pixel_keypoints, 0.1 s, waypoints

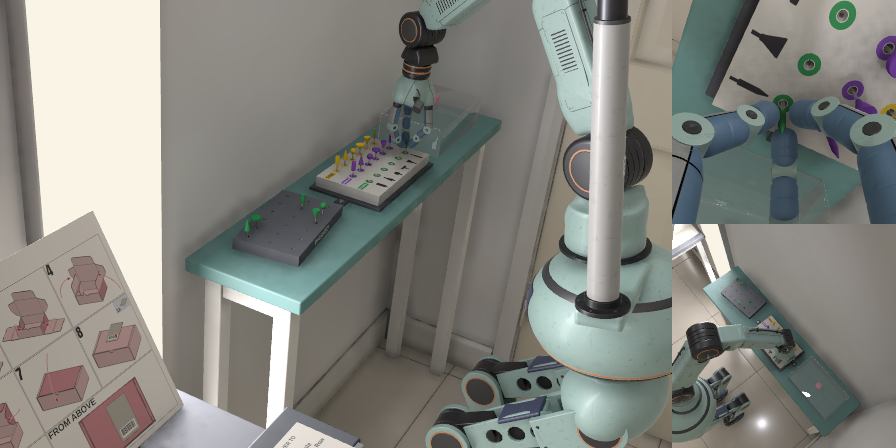R 154 -183 2019, -9 87 49, -88 -30 37, 9, tips 0 -12 146, 11 6 147, -11 7 147. Base. Camera 872, 9 -87 -49

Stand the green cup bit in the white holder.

R576292498577372498562366499t500500500i500500500m500500500 B500500500
